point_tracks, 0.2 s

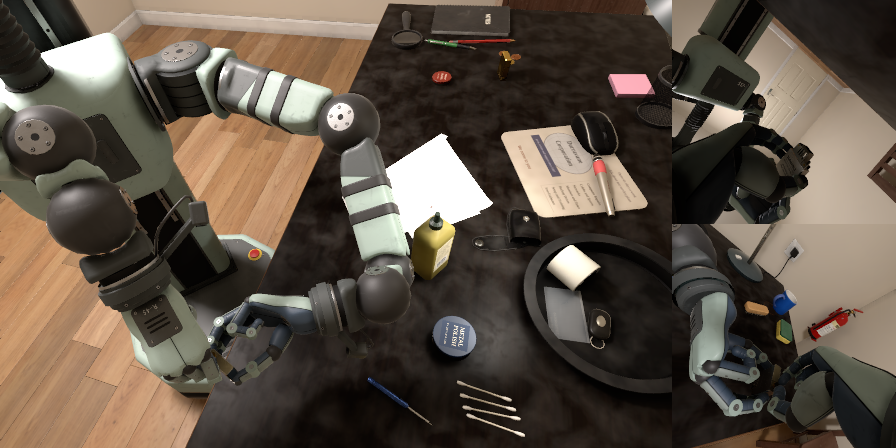R -145 156 455, 9 60 79, 53 65 -55, 0, tips 15 31 90, 16 46 92, 5 38 52, -9 36 47. L -127 165 472, -63 65 -43, 77 46 -43, 31, tips 14 -18 104, 20 -61 105, 6 -61 105, -9 -36 47. Camera 603, -9 -60 -80
0: (162.9, 315.5, 0.360)
1: (205.1, 352.3, 0.460)
2: (211.3, 367.0, 0.449)
3: (0.015, 0.031, 0.090)
4: (0.016, 0.046, 0.092)
5: (0.005, 0.038, 0.052)
6: (-0.009, 0.036, 0.047)
10: (295.9, 289.0, 0.524)
11: (242.2, 375.3, 0.461)
12: (214.2, 349.0, 0.483)
13: (0.014, -0.018, 0.104)
14: (0.020, -0.061, 0.105)
15: (0.006, -0.061, 0.105)
16: (-0.009, -0.036, 0.047)

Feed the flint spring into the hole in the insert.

0: (164.4, 315.7, 0.360)
1: (205.1, 350.0, 0.463)
2: (213.4, 369.3, 0.448)
3: (0.015, 0.024, 0.091)
4: (0.015, 0.052, 0.092)
5: (0.005, 0.037, 0.055)
6: (-0.009, 0.035, 0.049)
10: (296.2, 288.7, 0.524)
11: (238.3, 371.0, 0.465)
12: (218.4, 352.3, 0.480)
13: (0.015, -0.046, 0.095)
14: (0.019, -0.048, 0.102)
15: (0.005, -0.047, 0.100)
